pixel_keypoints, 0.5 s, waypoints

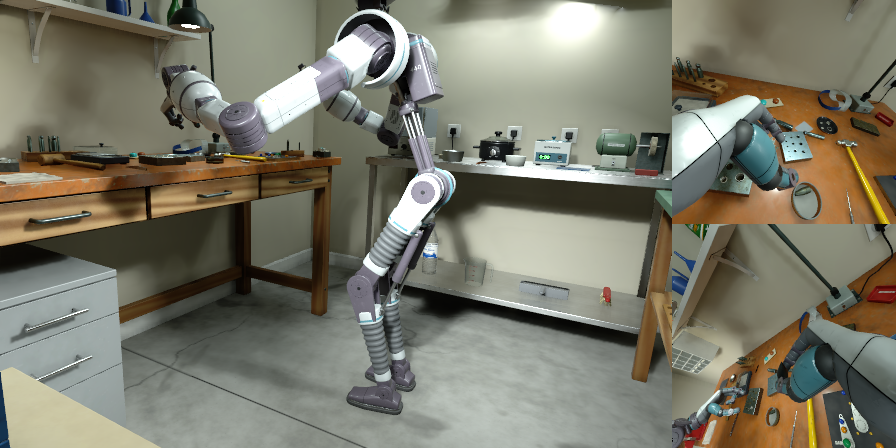R -323 -582 2106, -50 43 -75, -80 10 59, 3, tips 21 44 153, 23 79 154, 9 56 79. L -580 -389 1790, 30 58 76, 93 0 -37, 35, tips 21 -18 153, 22 -93 155, 9 -54 92. Base. Camera 1069, 4 -98 -21

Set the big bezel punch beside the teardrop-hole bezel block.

R432313483415307480414308476t505526490i505474491m500499501 L337317505362338515353341512t500497500i500503500m499500501 B500500500
